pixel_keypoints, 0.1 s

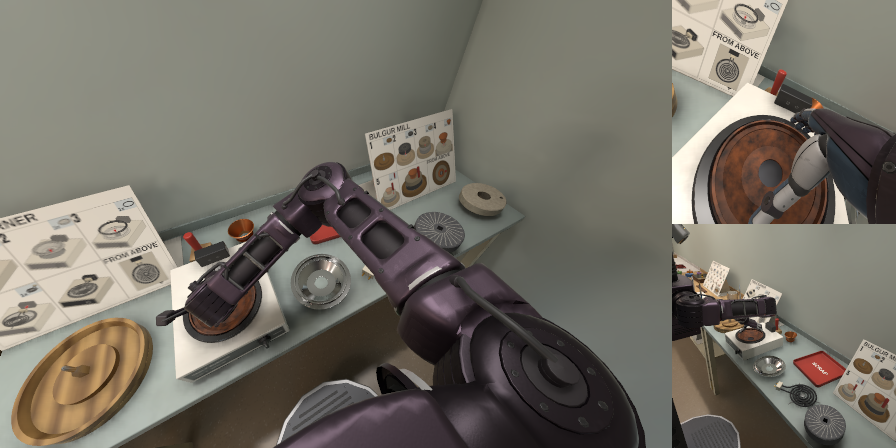R -290 180 546, -25 69 68, -32 -72 61, 81, tips 13 -26 94, 18 104 95, 3 103 97, -11 104 93, -24 97 78. Base. Head -29 49. Camera 638, 0 -66 -75

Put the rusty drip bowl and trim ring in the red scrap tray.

R379574528384642525384586522t500502501i500498501m500499501r500499501l499502498 B500500500 E500500
